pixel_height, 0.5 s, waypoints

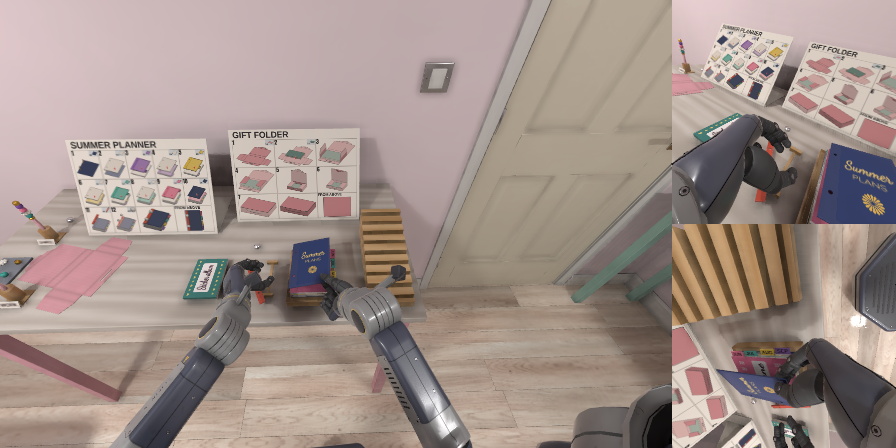R -25 574 383, -62 18 76, 23 97 -4, 0, tips 15 39 124, 22 51 125, 7 52 125, -10 43 56, -22 42 51. L -185 582 407, 43 64 63, 75 13 -64, 30, tips 15 -24 124, 24 -69 125, 7 -70 125, -10 -40 66, -21 -39 60. Base. Camera 664, 0 70 71, 100 0 0

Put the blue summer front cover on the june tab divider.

R325281081504500501500t502521492i499490496m498491496r500499500l500500500 L263272082500500500499t500500500i500500500r500500499l501500499 B500500500
